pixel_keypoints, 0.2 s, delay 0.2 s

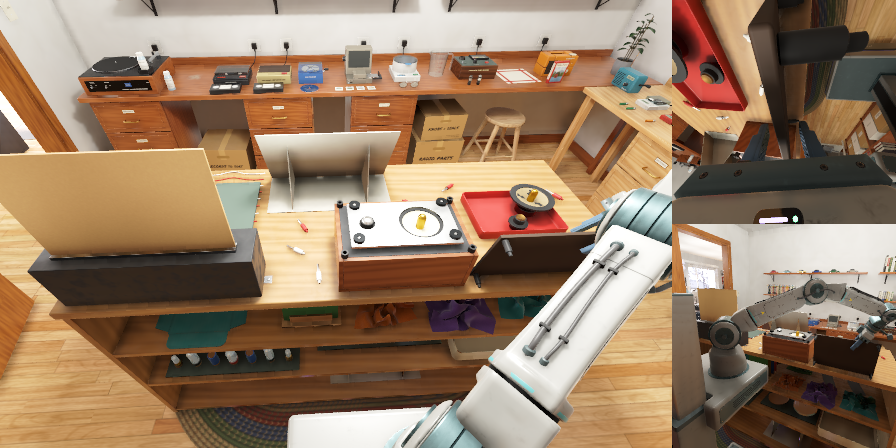R 582 38 760, -50 49 71, 5 84 -54, 42. Base. Head -3 45. Camera 735, 0 -71 -71

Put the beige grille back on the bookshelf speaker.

R803483499742517485746528515 B500500500
